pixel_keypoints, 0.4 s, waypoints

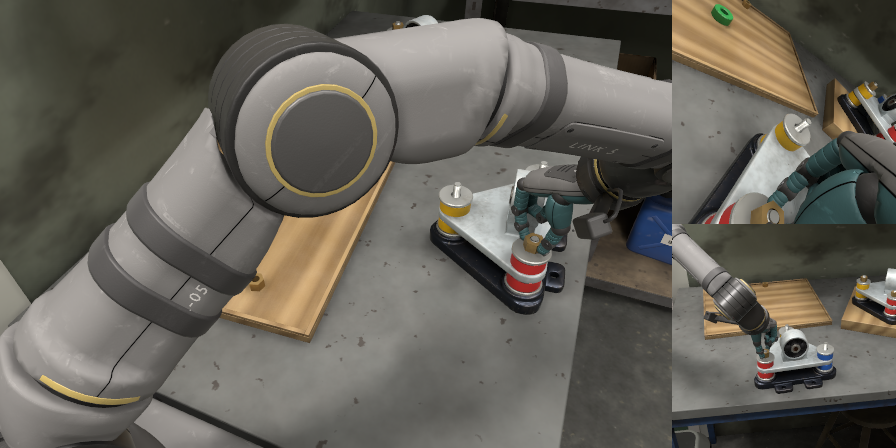R 222 16 588, 6 74 67, -47 -57 67, 7, tips 12 25 105, 15 51 105, 5 38 59. Base. Camera 516, -6 -74 -67

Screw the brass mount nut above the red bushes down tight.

R720386500707533496686507504t499496500i501506500m500500500 B500500500
